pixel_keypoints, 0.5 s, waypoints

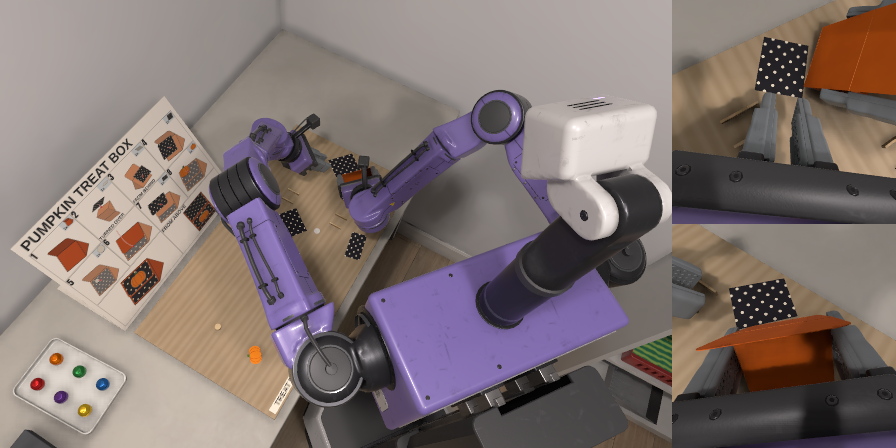R 54 -121 1233, -9 -45 89, 97 -24 -3, 77. L -35 -157 1228, 56 15 81, 37 84 -40, 18. Base. Camera 1074, 8 -46 -88

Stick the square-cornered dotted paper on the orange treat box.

R526452496503430496537417496 L456389501488416501483399501 B500500500
